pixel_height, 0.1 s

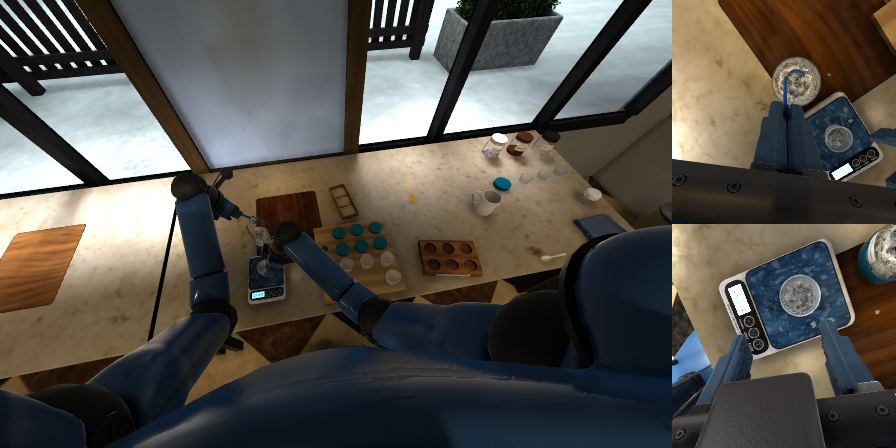R -222 773 334, -41 91 1, 2 0 100, 66. L -332 664 469, 11 94 33, 82 10 -57, 6. Base. Head -10 57. Camera 922, 0 84 54, 100 0 0

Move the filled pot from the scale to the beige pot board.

R266263121499510495500 L235212258500500500494 B500500500 E500500
